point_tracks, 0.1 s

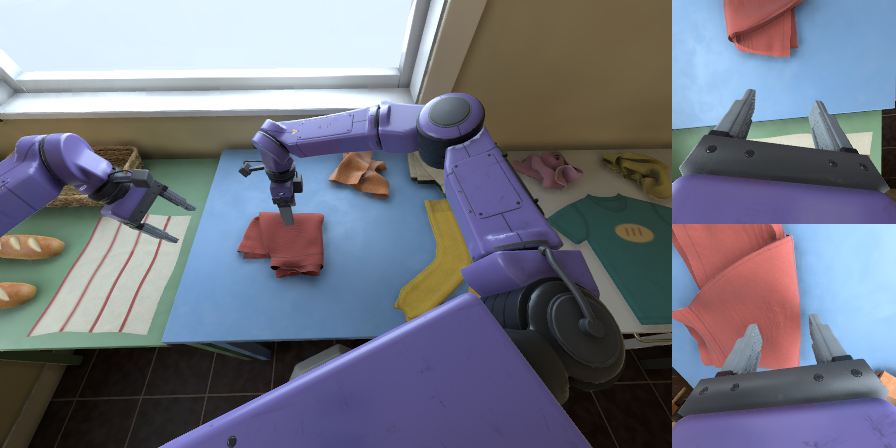R -128 -34 685, 1 66 75, -5 -75 66, 62. L -353 -4 562, 42 47 77, -25 88 -40, 70. Base. Head -24 57. Camera 1433, 0 -54 -84
0: (281.0, 175.3, 0.596)
1: (287.3, 221.6, 0.658)
2: (289.4, 200.2, 0.713)
10: (120.1, 190.8, 0.469)
11: (167.7, 239.5, 0.544)
12: (187.9, 204.1, 0.580)
base: (0.000, 0.000, 0.000)
head: (-0.419, 1.002)

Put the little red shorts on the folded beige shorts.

0: (281.5, 179.0, 0.607)
1: (287.7, 224.2, 0.669)
2: (289.7, 203.0, 0.724)
base: (0.000, 0.000, -0.001)
